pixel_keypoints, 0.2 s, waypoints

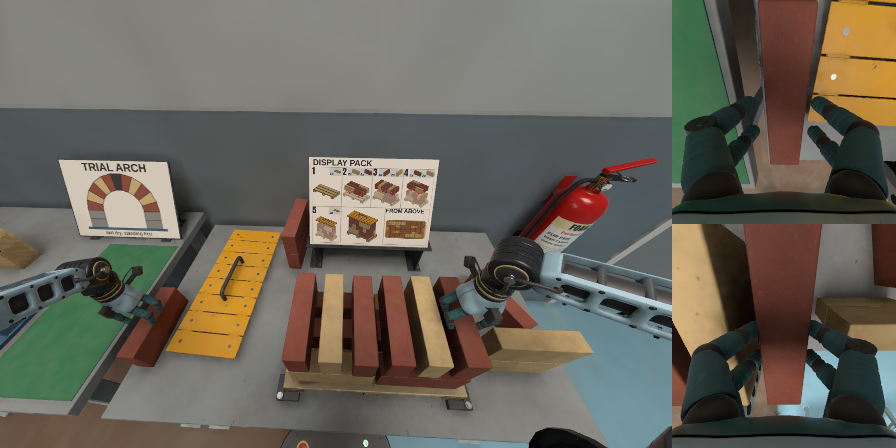R 296 219 527, 0 71 71, 100 3 -3, 43, tips 18 -30 130, 19 29 131, -19 29 131, -19 -30 131. L -568 268 662, 0 71 71, 100 3 -2, 56, tips 19 36 131, 19 -37 131, -19 -37 131, -19 36 131. Base. Camera 780, 0 -70 -71

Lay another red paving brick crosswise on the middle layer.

R648601497611638497635638498t500499500i500501500m500501500r500499500 L286611527324639524302639524t500495500i500504500m500504500r500496500 B500500500
